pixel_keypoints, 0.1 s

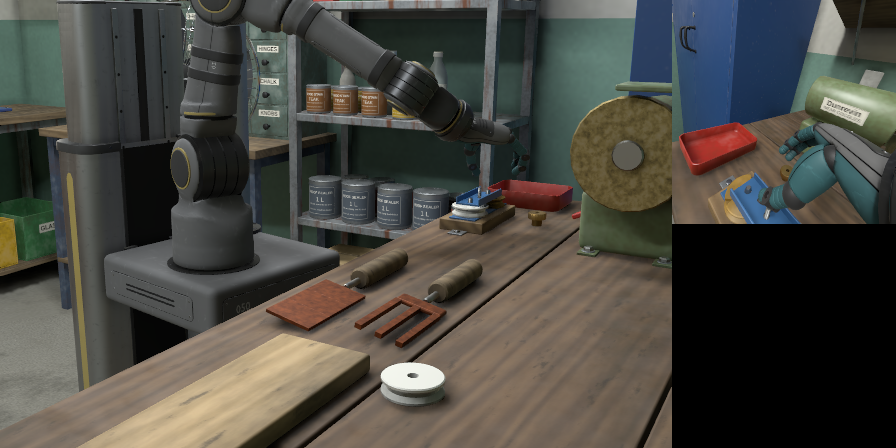R 255 -90 1263, 23 67 70, 97 -11 -21, 48, tips 13 9 104, 17 70 105, 3 70 105. Base. Camera 312, 0 -97 -25

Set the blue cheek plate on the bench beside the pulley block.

R635336499626417507671411499t500500500i500501500m500500500 B500500500
